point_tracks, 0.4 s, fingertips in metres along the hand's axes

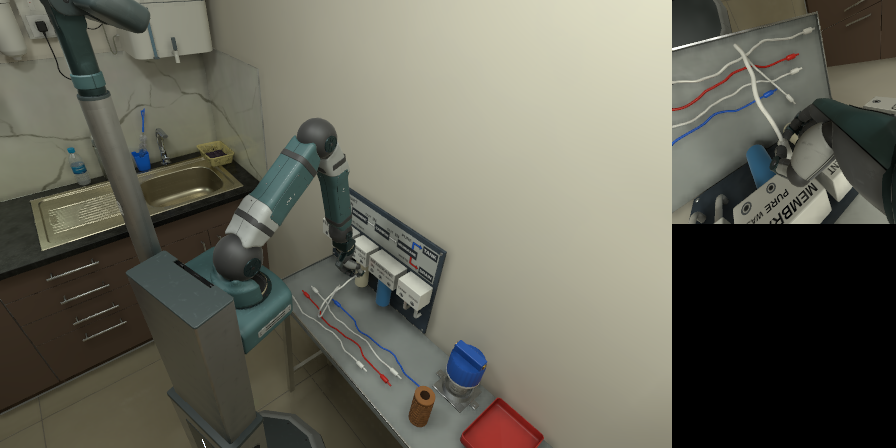R 82 187 1339, 67 67 33, -55 14 82, 2, tips 18 34 106, 19 58 108, 6 45 63. Base. Camera 1933, 3 -81 -59
0: (335.6, 254.1, 1.299)
1: (359.9, 275.6, 1.330)
2: (356.2, 275.7, 1.348)
3 thumb: (0.018, 0.034, 0.106)
4 index: (0.019, 0.058, 0.108)
5 middle: (0.006, 0.045, 0.063)
base: (0.000, 0.000, 0.000)

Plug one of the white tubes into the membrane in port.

0: (340.3, 255.3, 1.318)
1: (364.2, 276.4, 1.349)
2: (360.8, 276.5, 1.366)
3 thumb: (0.018, 0.042, 0.102)
4 index: (0.020, 0.051, 0.104)
5 middle: (0.006, 0.044, 0.063)
